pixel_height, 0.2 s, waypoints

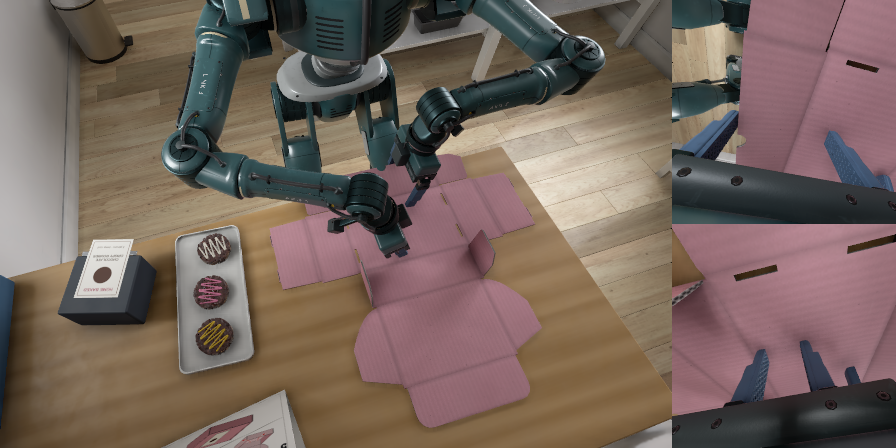R 121 706 361, 36 93 9, -27 1 96, 39. L 141 695 506, -16 99 0, 27 5 -96, 103. Base. Camera 724, 0 87 50, 100 1 0

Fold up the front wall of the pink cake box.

R396241008501498501501 L405179052490499503498 B500500500
